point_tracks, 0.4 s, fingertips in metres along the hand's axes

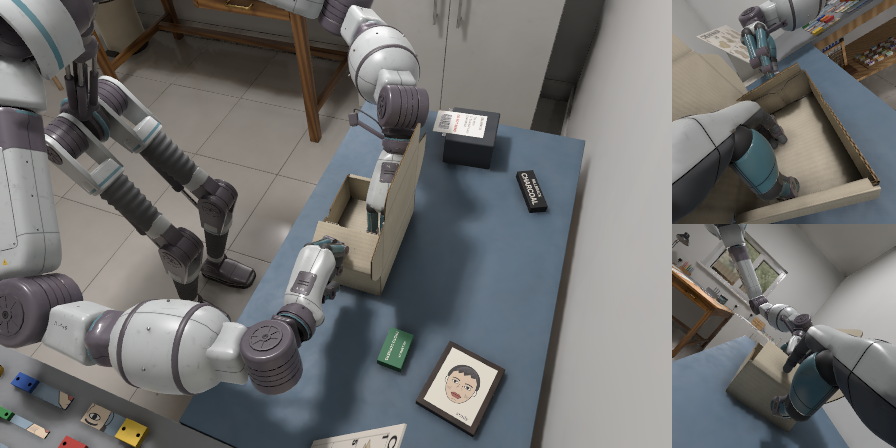R 0 83 960, 41 3 91, 19 -98 -6, 29, tips 21 23 153, 22 92 154, 9 54 93. L 100 1 1095, 8 63 77, 22 -77 60, 64, tips 21 -16 153, 30 -100 154, 6 -101 154. Base. Camera 881, -8 -63 -78
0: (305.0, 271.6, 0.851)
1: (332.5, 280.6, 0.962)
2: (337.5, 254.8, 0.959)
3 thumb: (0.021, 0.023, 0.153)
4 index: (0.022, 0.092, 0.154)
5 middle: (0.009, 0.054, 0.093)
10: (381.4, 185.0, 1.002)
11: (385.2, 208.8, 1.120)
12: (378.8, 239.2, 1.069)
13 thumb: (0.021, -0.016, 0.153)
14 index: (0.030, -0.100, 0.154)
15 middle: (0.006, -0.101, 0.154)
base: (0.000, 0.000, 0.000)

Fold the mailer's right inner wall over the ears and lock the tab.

0: (313.9, 256.9, 0.871)
1: (338.1, 271.8, 0.980)
2: (343.7, 246.0, 0.981)
4 index: (0.021, 0.093, 0.155)
10: (381.6, 194.0, 1.023)
11: (384.7, 219.4, 1.137)
12: (379.6, 244.0, 1.095)
13 thumb: (0.022, -0.026, 0.152)
14 index: (0.030, -0.102, 0.155)
15 middle: (0.006, -0.101, 0.155)
